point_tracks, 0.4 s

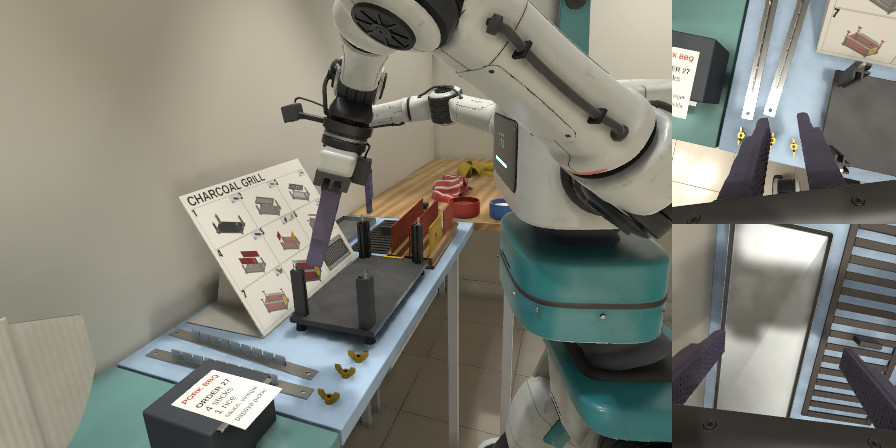R 37 -47 1359, 9 96 28, 91 4 -41, 125. L -28 44 687, -23 92 31, 11 -29 95, 30. Base. Camera 1279, -8 -96 -29
0: (343.9, 168.1, 1.325)
1: (325.5, 206.9, 1.389)
2: (369.7, 208.0, 1.329)
10: (334.6, 177.1, 0.650)
11: (318.9, 246.5, 0.711)
12: (314.0, 258.1, 0.663)
base: (0.000, 0.000, 0.000)

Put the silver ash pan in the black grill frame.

0: (343.2, 169.6, 1.335)
1: (325.3, 207.6, 1.403)
2: (368.3, 209.6, 1.337)
10: (334.6, 176.8, 0.649)
11: (319.0, 246.2, 0.710)
12: (314.1, 257.8, 0.663)
